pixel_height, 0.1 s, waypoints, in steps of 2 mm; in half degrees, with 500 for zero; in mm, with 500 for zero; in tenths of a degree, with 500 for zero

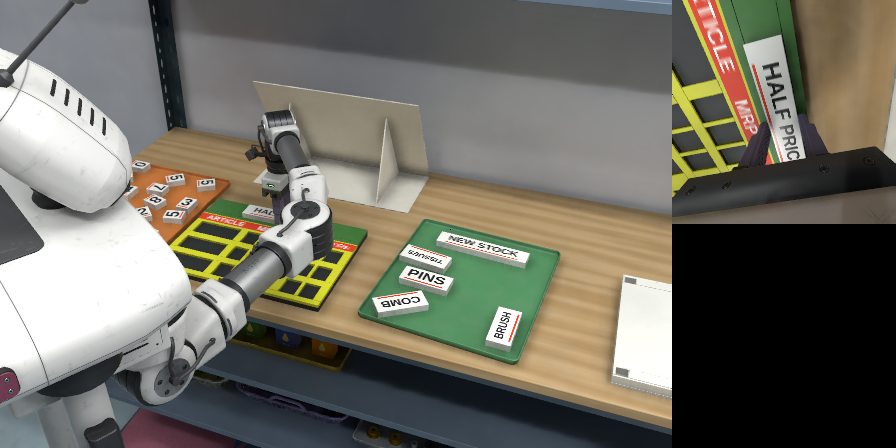R -130 883 1401, 0 100 0, 36 0 93, 39. Base. Camera 1801, -1 55 84, 100 1 0

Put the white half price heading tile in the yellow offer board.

R283213458500500500490 B500499500
